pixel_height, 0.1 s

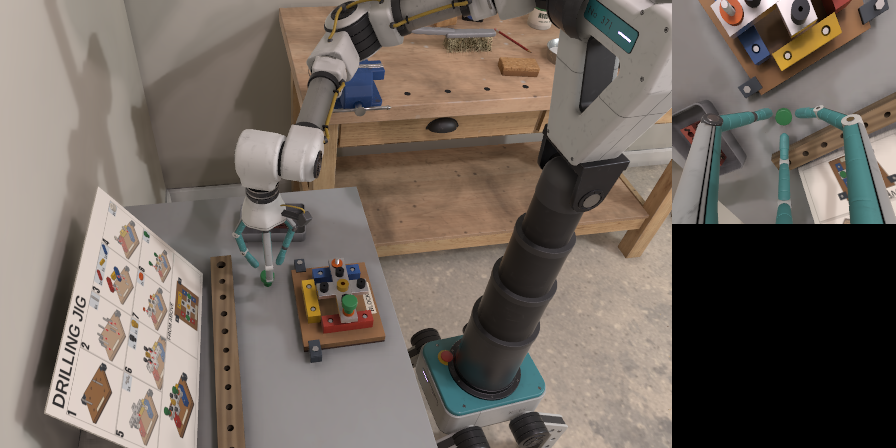R -93 887 736, 1 100 0, -77 1 -64, 40, tips 0 -27 200, 23 13 199, -23 14 200. Camera 944, 4 72 70, 100 -5 0

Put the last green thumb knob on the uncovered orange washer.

R266266054501493501499i500500500m500500500
